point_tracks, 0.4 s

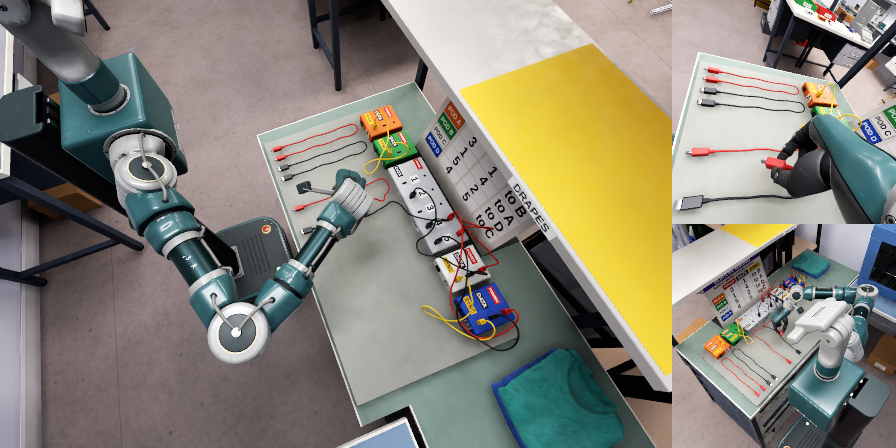R 6 -76 867, -14 36 92, 18 -91 38, 1, tips 16 36 124, 16 59 126, 7 45 64, -10 43 57, -22 41 52. Base. Camera 1723, -5 -38 -92
0: (344.8, 173.3, 0.756)
1: (336.5, 198.7, 0.862)
2: (337.9, 192.0, 0.871)
3: (0.016, 0.036, 0.124)
4: (0.016, 0.059, 0.126)
5: (0.007, 0.045, 0.064)
6: (-0.010, 0.043, 0.057)
7: (-0.022, 0.041, 0.052)
base: (0.000, 0.000, 0.000)

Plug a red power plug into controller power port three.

0: (364.0, 160.5, 0.736)
1: (365.4, 189.9, 0.841)
2: (368.6, 183.9, 0.847)
3: (0.017, 0.049, 0.120)
4: (0.018, 0.046, 0.122)
5: (0.007, 0.045, 0.063)
6: (-0.010, 0.043, 0.056)
7: (-0.021, 0.042, 0.051)
